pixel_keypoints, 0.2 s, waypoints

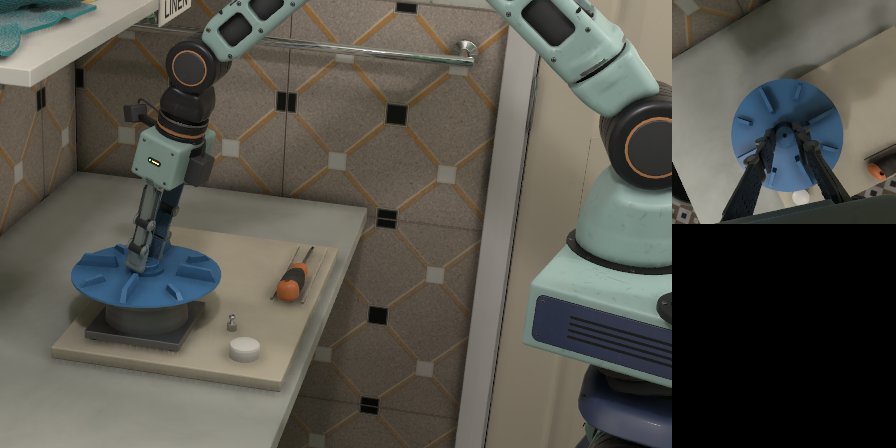R -253 35 1499, -31 84 45, 39 -32 86, 31. Base. Camera 752, 7 -92 -38

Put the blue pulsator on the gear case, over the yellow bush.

R333424500298551496324526504 B500500500
